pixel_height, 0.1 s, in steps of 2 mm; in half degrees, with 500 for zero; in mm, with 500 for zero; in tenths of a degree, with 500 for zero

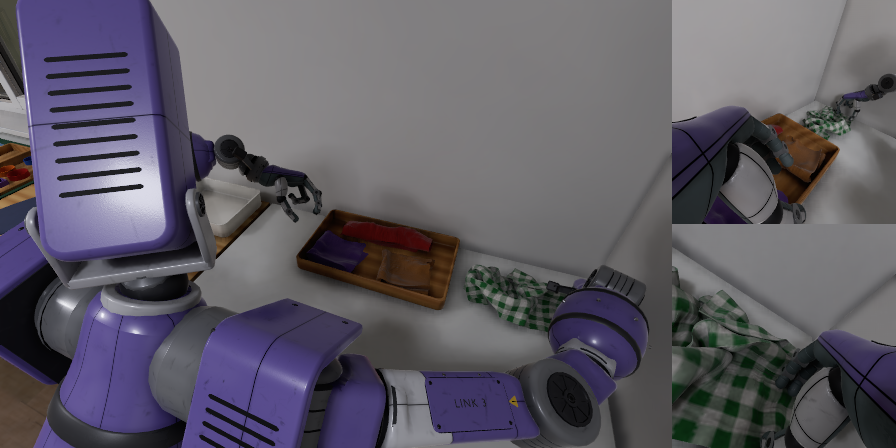R 510 663 494, 4 100 -2, 55 -1 84, 47, tips 15 16 124, 24 77 126, 6 78 126, -10 40 66. L -87 481 670, 38 71 -60, -86 3 -51, 40, tips 15 -19 124, 24 -74 125, 6 -75 125, -10 -40 66. Base. Camera 1468, -2 61 79, 100 3 0

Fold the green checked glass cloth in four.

R571316401500500500501t500500500i501500500m500500500r500500500 L304211493t500501500i500500500m500501500r500500500
